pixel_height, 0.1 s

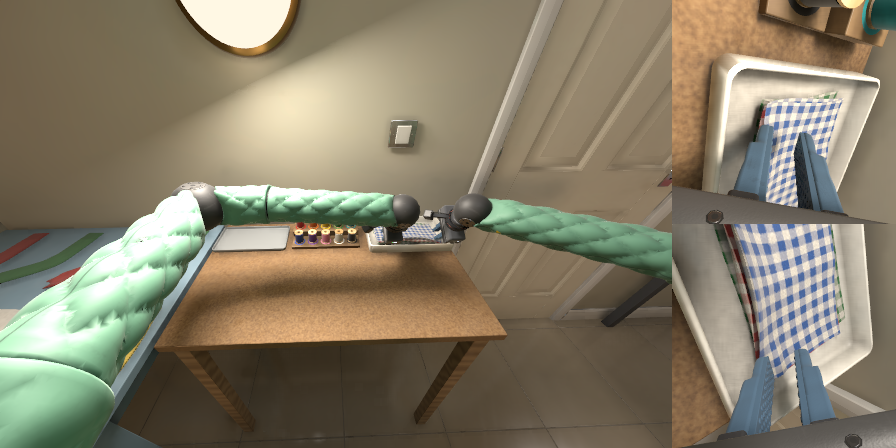R 353 485 618, -2 82 57, -2 -57 82, 19. L 168 484 613, -1 82 57, -1 -57 82, 19. Base. Camera 533, 0 58 81, 100 0 0

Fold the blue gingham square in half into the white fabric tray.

R438231058 L385233058500500500500 B500500500
